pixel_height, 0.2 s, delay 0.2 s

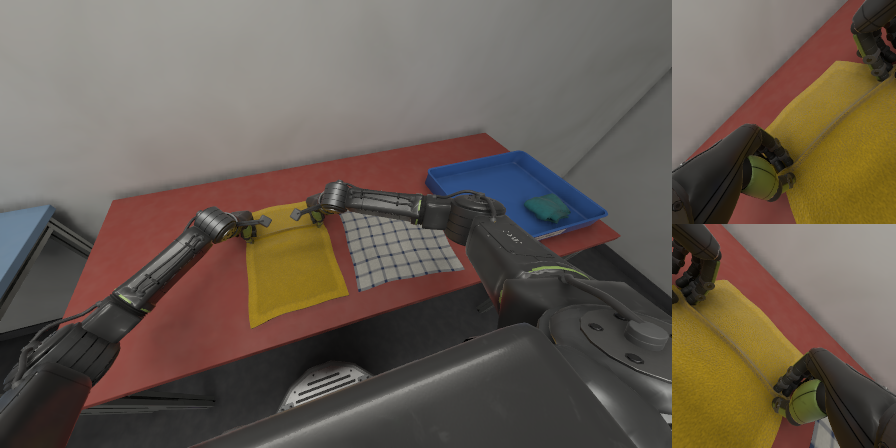R -63 592 481, -1 100 0, -48 0 88, 5, tips 15 34 125, 22 53 126, 4 55 126, -12 56 121, -28 55 109. L -265 593 417, 0 100 0, 14 0 -99, 7, tips 15 -35 124, 21 -56 125, 4 -57 125, -12 -57 121, -28 -54 110. Base. Camera 610, 0 78 62, 100 0 0

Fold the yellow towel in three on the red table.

R317222013499500499495t501508498i499494498m500496499r500490500l500495500 L250239013499500500493t500493500i499508500m500507501r500507500l500504500 B500500500
